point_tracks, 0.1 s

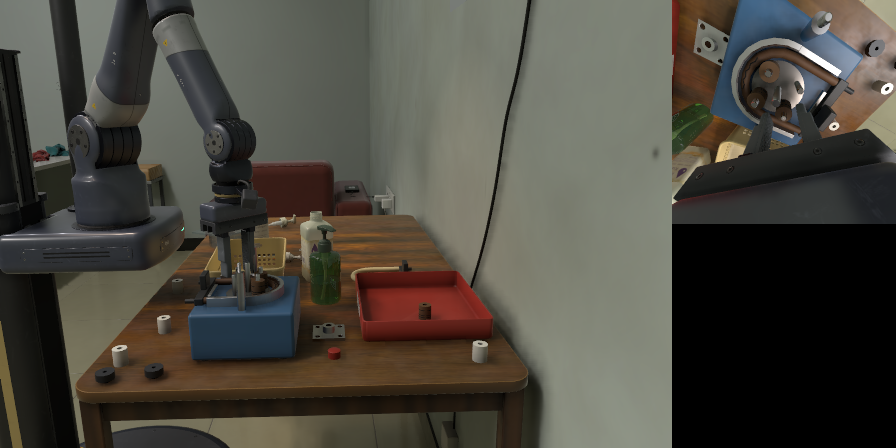R -176 77 949, 2 97 23, -70 17 -70, 36. Base. Camera 414, -2 -97 -23
0: (232.5, 200.0, 0.922)
1: (249.1, 262.3, 0.969)
2: (223.3, 269.5, 0.930)
base: (0.000, 0.000, 0.000)

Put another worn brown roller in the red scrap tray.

0: (233.2, 206.4, 0.924)
1: (249.7, 268.3, 0.971)
2: (224.0, 275.7, 0.932)
